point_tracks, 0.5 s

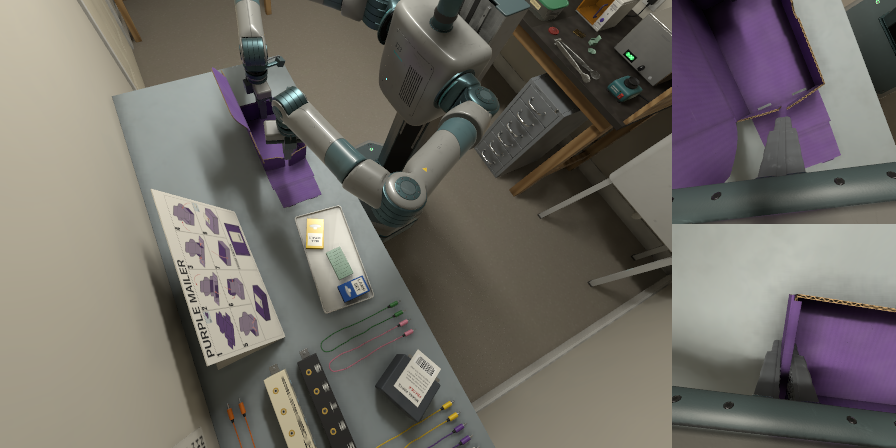R -270 -405 1161, -12 38 92, 42 86 -30, 9. L -153 -219 999, -17 24 96, 97 -10 20, 0. Base. Camera 960, 11 -38 -92
0: (257.9, 87.4, 1.051)
1: (260.0, 109.7, 1.165)
2: (262.8, 115.7, 1.157)
10: (287.7, 134.5, 0.884)
11: (289.7, 153.5, 1.001)
12: (283.3, 153.9, 0.997)
base: (0.000, 0.000, 0.000)

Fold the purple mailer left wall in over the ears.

0: (257.9, 89.2, 1.058)
1: (260.3, 111.2, 1.172)
2: (263.0, 116.9, 1.164)
10: (290.6, 141.5, 0.883)
11: (292.3, 163.2, 0.997)
12: (286.2, 161.4, 0.995)
